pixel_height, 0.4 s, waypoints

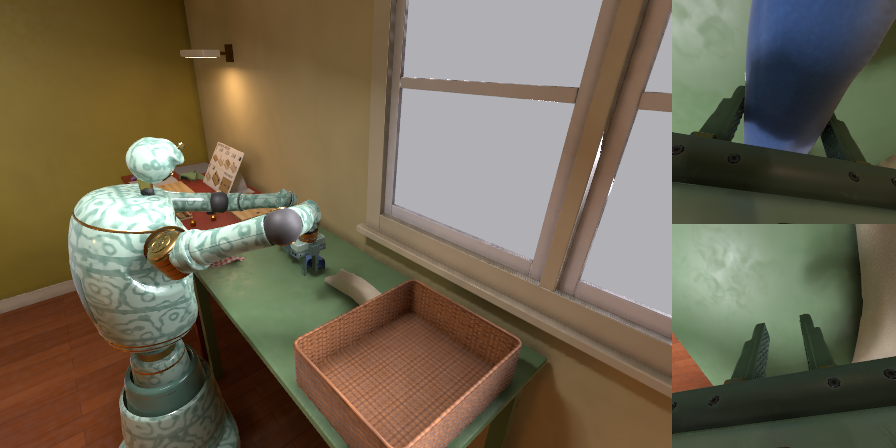R -93 672 1053, 1 100 -1, 79 0 61, 33. L -171 743 1336, 16 97 -17, 80 -3 61, 71. Base. Camera 819, 0 43 90, 100 0 0

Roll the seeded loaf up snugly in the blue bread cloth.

R308269148 L300250052501499499498 B500500500
